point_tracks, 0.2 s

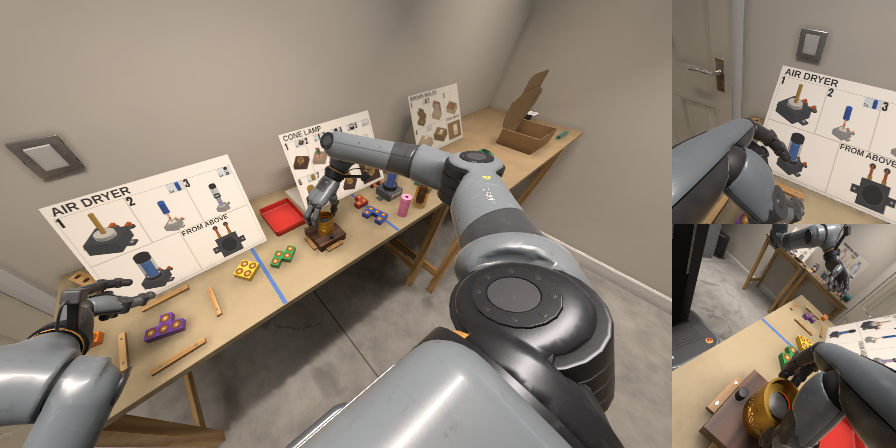R -40 -18 735, -2 70 71, -73 47 -49, 63, tips 17 7 124, 27 87 125, 6 87 125, -13 40 66. L -415 140 462, 21 0 98, 95 22 -21, 29, tips 16 -15 123, 26 -77 125, 6 -44 74, -13 -40 66. Base. Head -33 45. Camera 595, 0 -71 -71
0: (322.0, 187.6, 0.650)
1: (332.1, 211.8, 0.756)
2: (312.8, 223.5, 0.715)
3: (0.017, 0.007, 0.124)
4: (0.027, 0.087, 0.125)
5: (0.006, 0.087, 0.125)
6: (-0.013, 0.040, 0.066)
10: (48.2, 314.1, 0.344)
11: (142.7, 294.2, 0.456)
12: (124.4, 287.6, 0.467)
13: (0.016, -0.015, 0.123)
14: (0.026, -0.077, 0.125)
15: (0.006, -0.044, 0.074)
16: (-0.013, -0.040, 0.066)
base: (0.000, 0.000, 0.000)
head: (-0.581, 0.783)

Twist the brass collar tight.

0: (321.6, 187.9, 0.650)
1: (327.8, 210.0, 0.763)
2: (317.4, 226.3, 0.707)
4: (0.027, 0.086, 0.125)
6: (-0.013, 0.041, 0.066)
10: (47.8, 314.5, 0.344)
11: (142.4, 294.4, 0.456)
12: (124.3, 287.8, 0.466)
16: (-0.013, -0.041, 0.066)
head: (-0.578, 0.783)
